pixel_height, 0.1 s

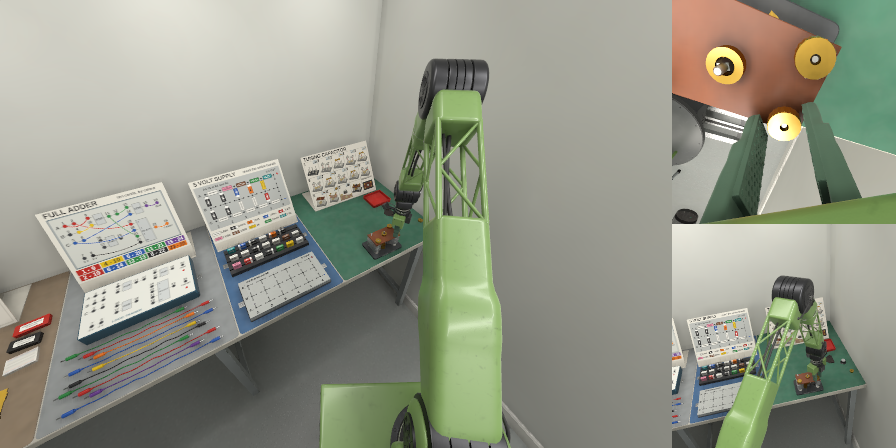R 282 833 810, 0 100 0, 42 0 91, 31. Base. Head -1 44. Camera 919, 0 69 73, 100 0 0

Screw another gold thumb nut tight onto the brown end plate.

R395233086500459499500 E499500
